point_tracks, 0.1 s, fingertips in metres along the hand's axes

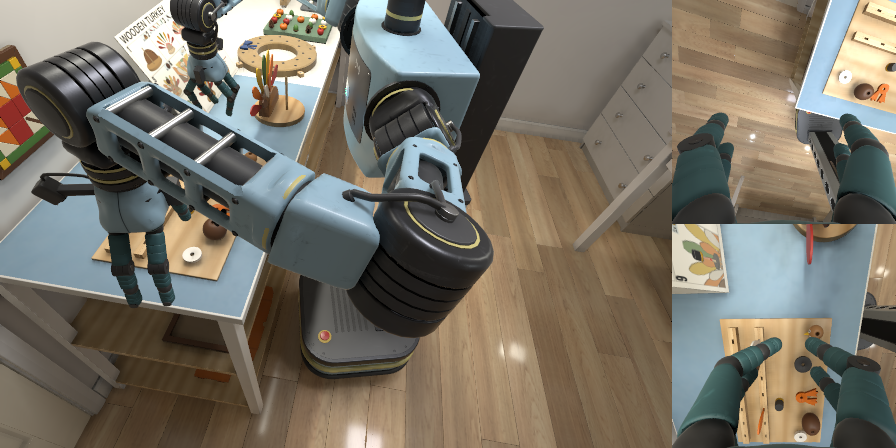R -300 -300 901, -7 56 82, 99 17 -3, 23, tips 19 -10 131, 19 30 131, -19 38 131, -19 -38 131. L -227 35 469, -8 65 75, -11 -76 64, 112, tips 19 66 131, 19 -66 131, -19 -66 131, -19 66 131. Base. Camera 1468, 8 -65 -75
0: (204.3, 57.6, 0.803)
1: (206.7, 101.3, 0.902)
2: (223.5, 104.1, 0.901)
3 thumb: (0.019, -0.010, 0.131)
4 index: (0.019, 0.030, 0.131)
5 middle: (-0.019, 0.038, 0.131)
6 ring: (-0.019, -0.038, 0.131)
10: (127.9, 182.1, 0.378)
11: (169.7, 212.7, 0.511)
12: (149.2, 295.1, 0.427)
13 thumb: (0.019, 0.066, 0.131)
14 index: (0.019, -0.066, 0.131)
15 middle: (-0.019, -0.066, 0.131)
16 ring: (-0.019, 0.066, 0.131)
base: (0.000, 0.000, 0.000)

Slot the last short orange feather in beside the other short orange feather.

0: (185.2, 78.0, 0.774)
1: (188.8, 122.2, 0.870)
2: (206.2, 125.2, 0.869)
10: (127.8, 182.3, 0.378)
11: (169.7, 212.7, 0.511)
12: (149.2, 295.2, 0.427)
